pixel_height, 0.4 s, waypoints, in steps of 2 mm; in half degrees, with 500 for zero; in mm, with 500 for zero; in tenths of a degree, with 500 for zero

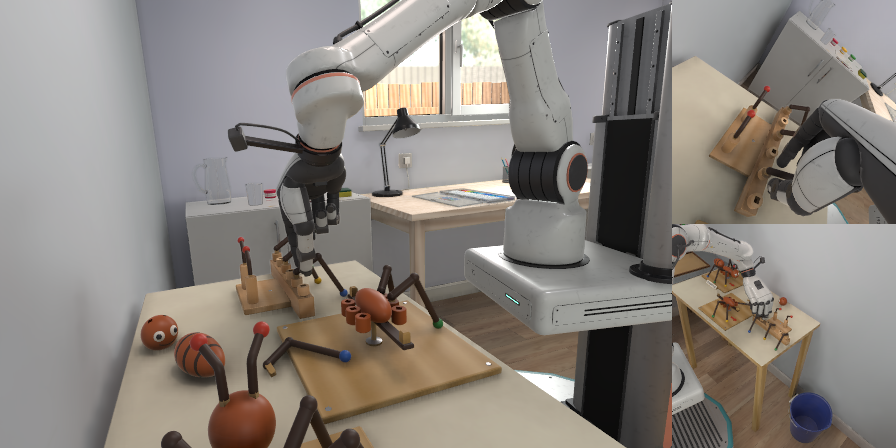R -66 200 656, 1 100 -1, -28 1 96, 7, tips 21 46 176, 22 87 178, 9 62 105, -14 57 93, -30 55 84. Base. Camera 992, -1 21 98, 100 5 0

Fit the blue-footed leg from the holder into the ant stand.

R302261394500500500498t500502500i500497499m500500500r500500500l501500500 B500500500
